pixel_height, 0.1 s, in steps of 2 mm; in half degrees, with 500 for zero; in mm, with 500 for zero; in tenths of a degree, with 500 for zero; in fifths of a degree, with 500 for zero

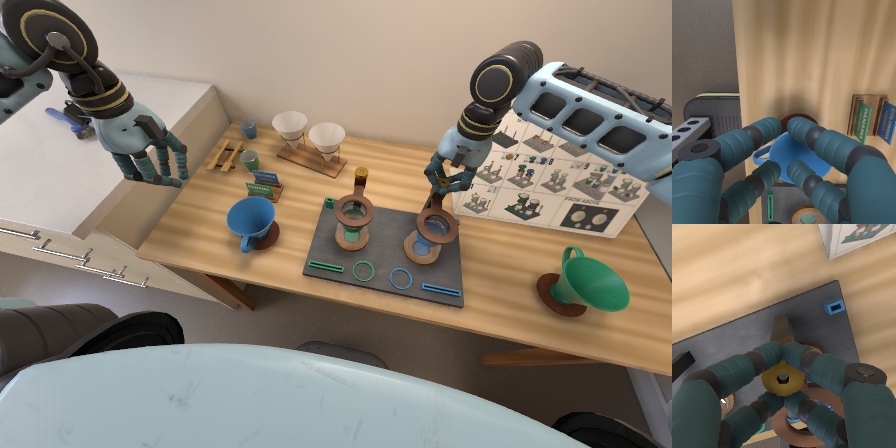R 235 384 349, 0 100 0, 84 0 -54, 0, tips 19 -7 129, 19 6 129, -19 5 129, -19 -5 128. L -312 321 310, 0 100 -1, 21 1 98, 3, tips 19 10 131, 19 -10 131, -19 -10 131, -19 10 131. Base. Head 12 57. Camera 1341, 0 84 54, 100 0 0

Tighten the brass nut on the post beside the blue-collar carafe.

R442183479500501500501t500504498i500493497m500494496r500506497 L168175510500500500499i500500500r500499500 B500500500
